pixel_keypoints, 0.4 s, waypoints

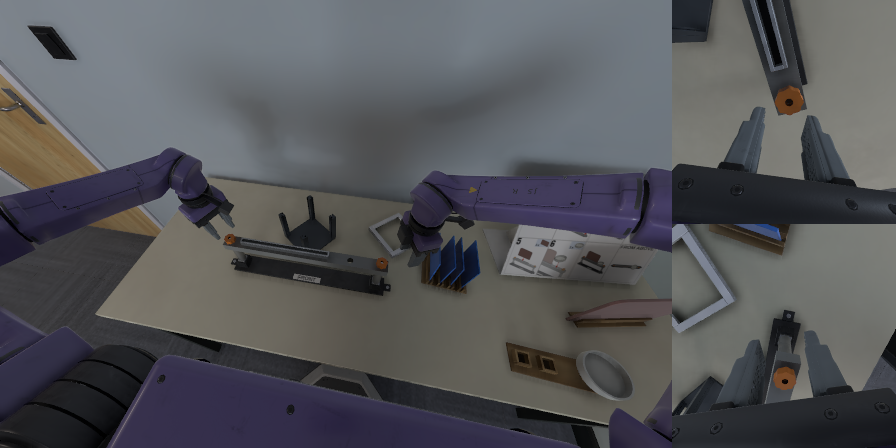R 189 76 583, 2 61 79, 21 77 -60, 41. L -321 13 642, 3 59 81, -59 66 -46, 38. Base. Camera 707, 0 -61 -79

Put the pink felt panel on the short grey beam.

R667484452637515462651546459 L351451505373504510380479514 B500500500
